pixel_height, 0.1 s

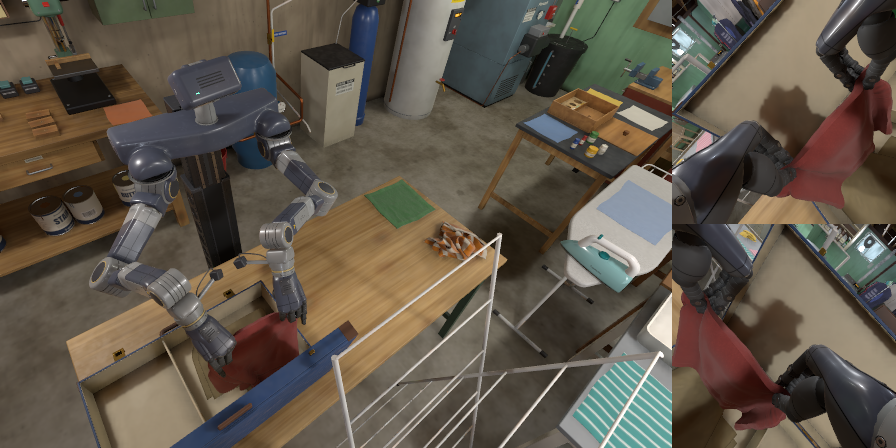R -202 907 376, 0 100 0, 82 0 -57, 2, tips 15 33 124, 21 50 126, 2 50 126, -13 48 122, -28 87 110. L -65 906 484, 0 100 0, -36 0 93, 0, tips 17 -35 124, 21 -50 126, 3 -49 126, -13 -47 122, -28 -87 110. Base. Camera 1235, 6 73 68, 100 -9 0

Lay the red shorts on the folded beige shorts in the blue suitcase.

R226355313500500500498t505540480i497477488m503488493r500500500l501501499 L285318314500500500500t503462481i497523489m502513493r500500501l501498499 B500500500
